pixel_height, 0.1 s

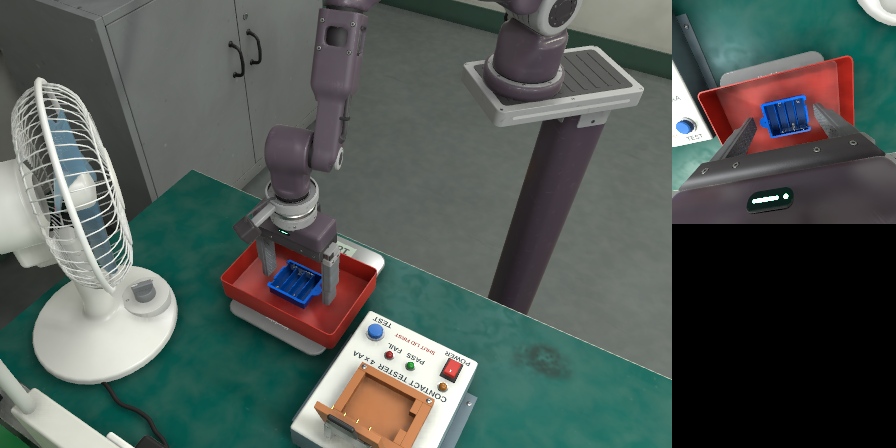R -58 697 555, 0 100 0, -86 0 51, 98. Camera 741, 0 72 70, 100 0 0

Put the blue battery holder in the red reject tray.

R297273058
